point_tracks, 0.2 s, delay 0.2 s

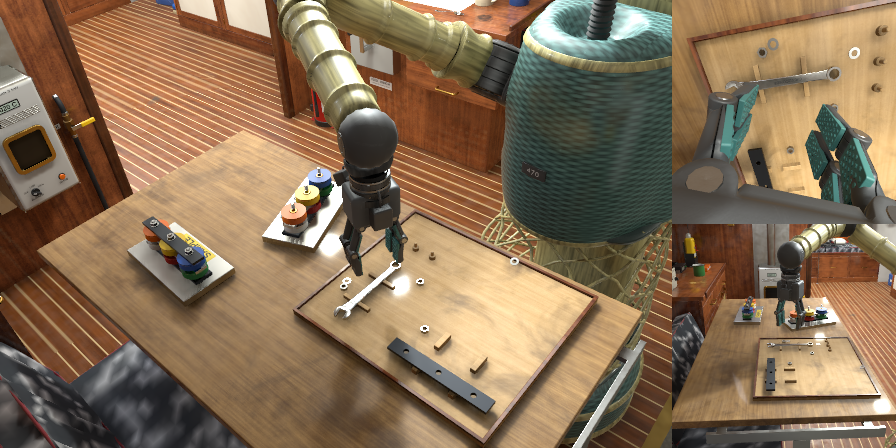R 65 50 992, 8 75 65, 94 -29 21, 62. Camera 1653, -9 -76 -64
0: (370.0, 197.4, 0.913)
1: (350.9, 259.7, 0.983)
2: (395.0, 245.5, 1.000)

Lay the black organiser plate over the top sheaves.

0: (412.5, 247.3, 0.834)
1: (392.4, 316.4, 0.895)
2: (431.6, 291.0, 0.928)
